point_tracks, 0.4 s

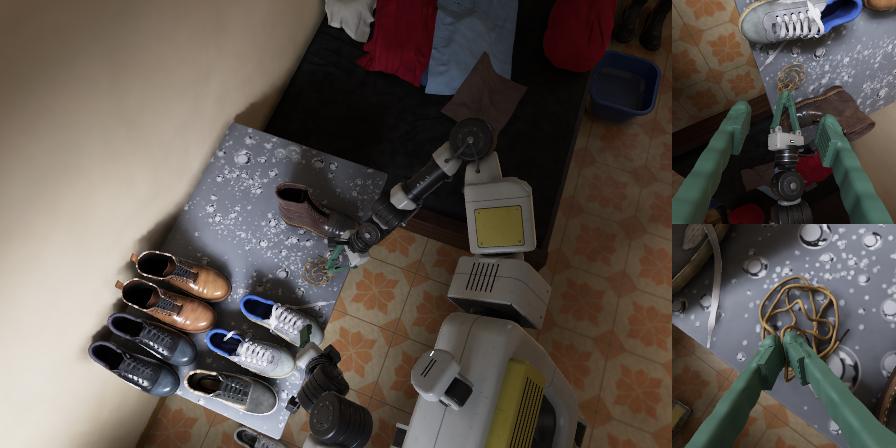R -14 137 1552, -50 50 70, -35 -86 37, 1. L -44 277 1163, -8 -12 99, -67 -72 -15, 61. Camera 1540, -4 -38 -93
0: (350.8, 249.0, 1.468)
1: (331.8, 269.9, 1.548)
2: (329.5, 263.9, 1.556)
10: (318.8, 362.5, 1.044)
11: (304.3, 329.8, 1.157)
12: (327.9, 353.8, 1.169)

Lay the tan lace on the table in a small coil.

0: (351.3, 252.6, 1.475)
1: (332.4, 272.9, 1.556)
2: (330.1, 267.0, 1.564)
10: (318.8, 362.5, 1.044)
11: (304.4, 329.8, 1.157)
12: (328.0, 353.7, 1.169)
